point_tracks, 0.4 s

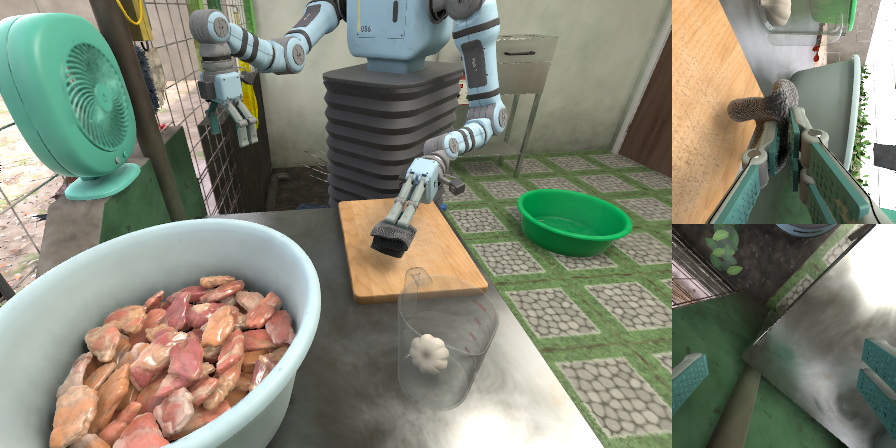R -247 -202 816, 3 84 54, 76 33 -56, 120. L 123 -5 668, -50 71 -49, -20 -65 -73, 7. Camera 463, -3 -84 -54
0: (220.4, 84.6, 0.752)
1: (214.3, 132.7, 0.855)
2: (249.1, 144.0, 0.777)
10: (421.7, 180.3, 0.727)
11: (398.0, 215.8, 0.658)
12: (398.9, 225.0, 0.678)

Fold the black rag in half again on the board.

0: (220.4, 84.6, 0.751)
1: (214.3, 132.8, 0.855)
2: (249.1, 144.1, 0.777)
10: (421.6, 181.7, 0.729)
11: (397.8, 216.9, 0.659)
12: (398.5, 225.2, 0.677)
